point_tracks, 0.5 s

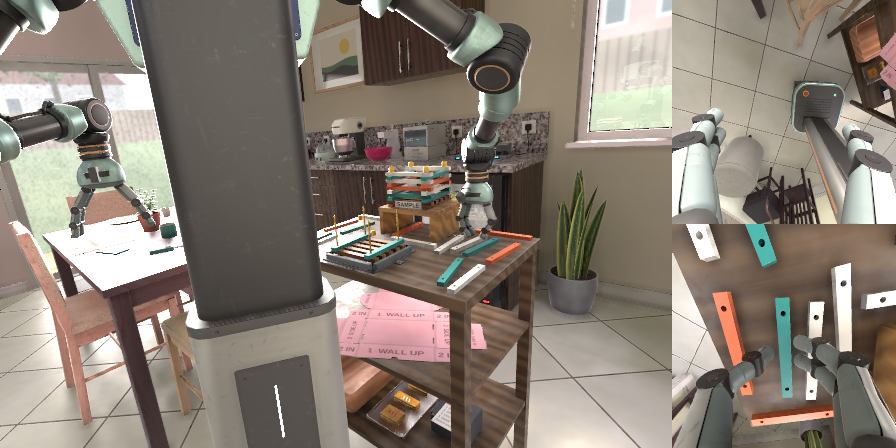R 402 25 1041, 9 96 26, -61 -15 78, 21, tips 0 -20 145, 12 19 146, -12 19 146. L -496 3 811, 9 96 25, 97 -15 21, 126, tips 0 75 145, 12 -74 147, -12 -74 147. Base. Camera 385, -9 -96 -26
0: (475.7, 190.3, 1.010)
1: (482.0, 232.8, 1.024)
2: (468.8, 230.4, 1.057)
3: (0.000, -0.020, 0.145)
4: (0.012, 0.019, 0.146)
5: (-0.012, 0.019, 0.146)
10: (99.1, 170.8, 0.781)
11: (148.1, 219.6, 0.827)
12: (76.4, 229.5, 0.796)
13: (0.000, 0.075, 0.145)
14: (0.012, -0.074, 0.147)
15: (-0.012, -0.074, 0.147)
base: (0.000, 0.000, 0.000)

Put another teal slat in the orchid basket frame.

0: (475.4, 198.8, 1.016)
1: (481.7, 241.0, 1.031)
2: (468.5, 238.3, 1.063)
10: (99.2, 170.8, 0.781)
11: (148.2, 219.6, 0.827)
12: (76.5, 229.5, 0.796)
